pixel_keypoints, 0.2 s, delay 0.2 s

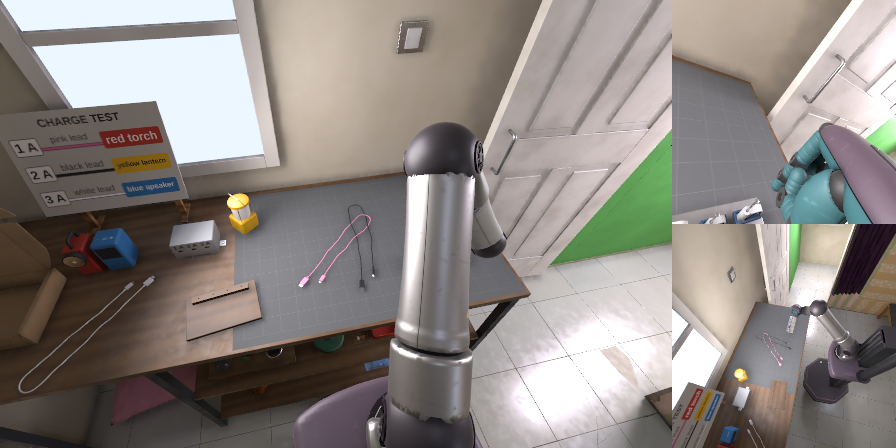R 384 26 910, 6 43 90, 43 -83 36, 0, tips 21 44 80, 17 48 125, 6 43 74, -10 40 66, -22 39 60. Base. Camera 809, 0 -68 -74

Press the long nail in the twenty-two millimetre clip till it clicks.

R663482461631514459633505462t500500500i500499500m500500500r500500500l500500500 B500500500
